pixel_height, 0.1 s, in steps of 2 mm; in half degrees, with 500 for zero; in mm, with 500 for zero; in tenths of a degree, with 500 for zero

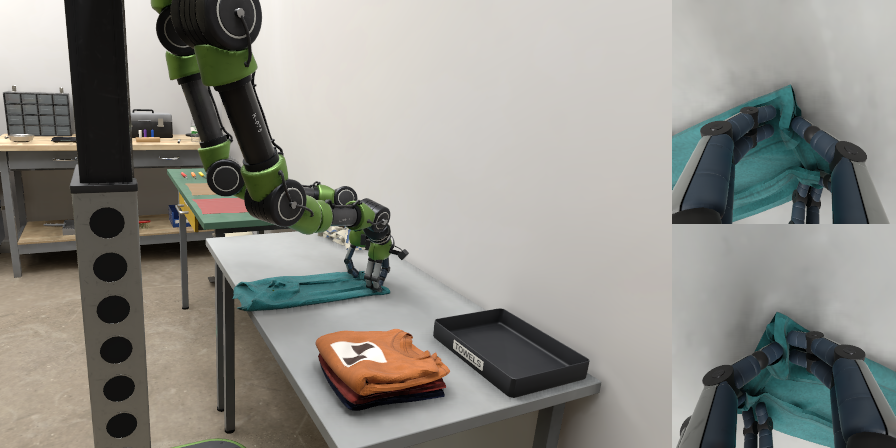R 147 555 1361, 0 100 -1, -52 -1 -86, 4, tips 0 -10 141, 12 11 143, -12 11 143. L 105 553 1457, 0 100 0, 99 0 -14, 17, tips 0 17 146, 12 -17 146, -12 -18 146. Base. Camera 1372, 1 27 96, 100 -5 0

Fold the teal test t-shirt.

R376287407500500500496t500503500i500498500m500498500 L359273407500500500492t500496500i500504500m500504501 B500500500
